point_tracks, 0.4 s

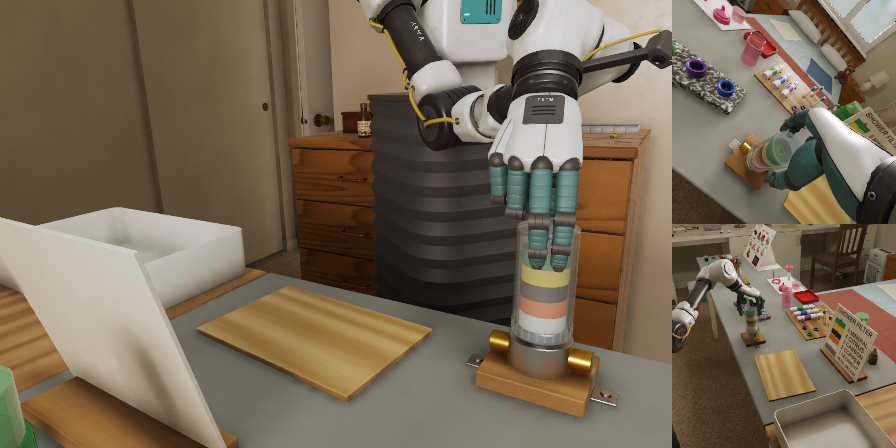R 203 16 466, 5 96 28, -41 27 -87, 65, tips 15 7 124, 24 87 126, 6 87 126, -10 41 63, -22 39 57. Camera 296, -5 -96 -27
0: (558.2, 110.4, 0.433)
1: (550.1, 227.1, 0.503)
2: (547.2, 254.3, 0.429)
3: (0.015, 0.007, 0.124)
4: (0.024, 0.087, 0.126)
5: (0.006, 0.087, 0.126)
6: (-0.010, 0.041, 0.063)
7: (-0.022, 0.039, 0.057)

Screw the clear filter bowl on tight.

0: (558.4, 110.6, 0.434)
1: (515.8, 229.5, 0.503)
2: (587.7, 252.3, 0.429)
4: (0.024, 0.086, 0.125)
6: (-0.010, 0.041, 0.065)
7: (-0.021, 0.039, 0.059)
